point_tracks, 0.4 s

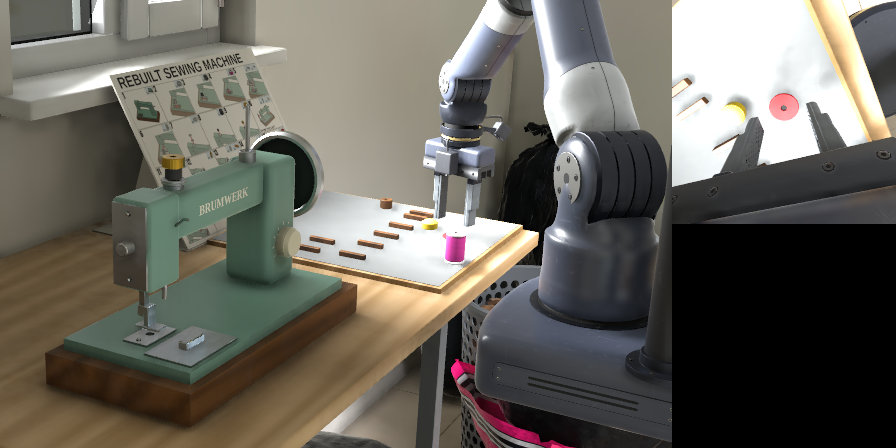R 198 -16 1805, -4 96 29, 74 23 -64, 50. Base. Camera 558, 4 -95 -29
0: (459.3, 143.2, 1.770)
1: (437.2, 209.0, 1.827)
2: (470.9, 218.3, 1.783)
base: (0.000, 0.000, 0.000)

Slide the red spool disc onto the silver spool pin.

0: (458.5, 158.6, 1.776)
1: (436.4, 223.6, 1.834)
2: (470.0, 233.3, 1.790)
